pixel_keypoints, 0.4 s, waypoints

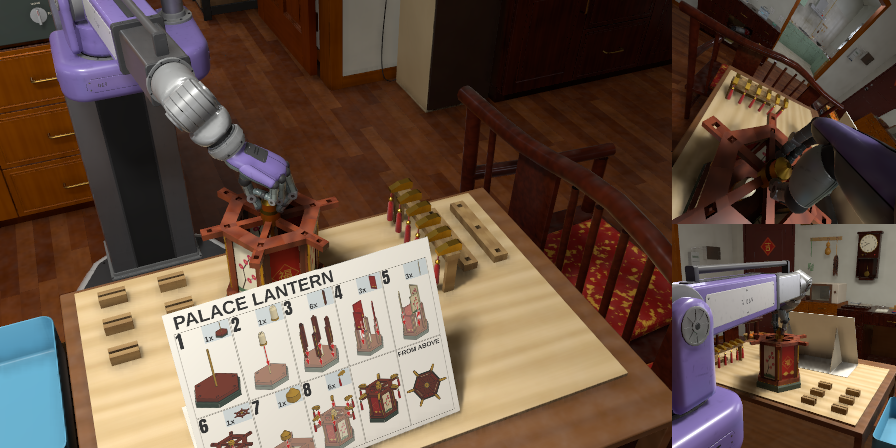R -116 -38 1257, 0 76 65, 100 4 -5, 24, tips 14 27 122, 24 65 122, 7 66 123, -8 31 76, -18 32 68. Base. Camera 1803, -1 -77 -64

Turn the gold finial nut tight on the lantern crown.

R429381501431460506438472494t502513497i499497500m499493498r500499495l502498493 B500500500
